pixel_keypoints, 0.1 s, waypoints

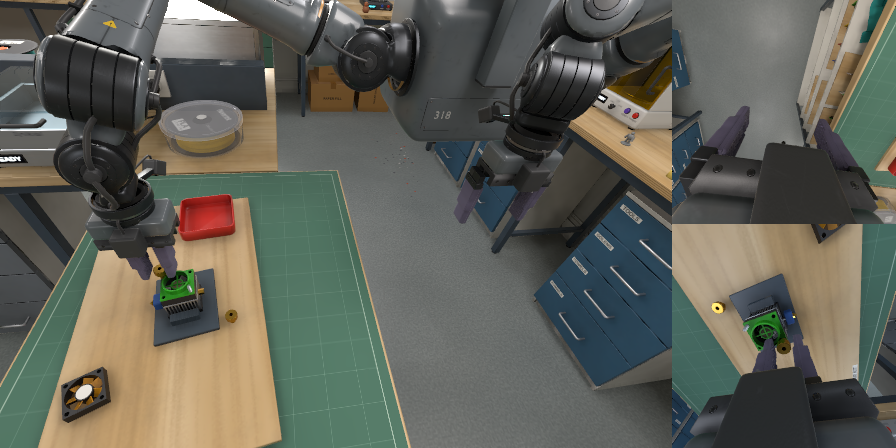R -283 69 502, -8 71 70, -98 7 -18, 27. L 261 -21 534, -7 71 70, -99 5 -15, 94. Base. Camera 520, 7 -71 -70

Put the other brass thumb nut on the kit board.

R294480497337563495307564500 L686387500 B500500500
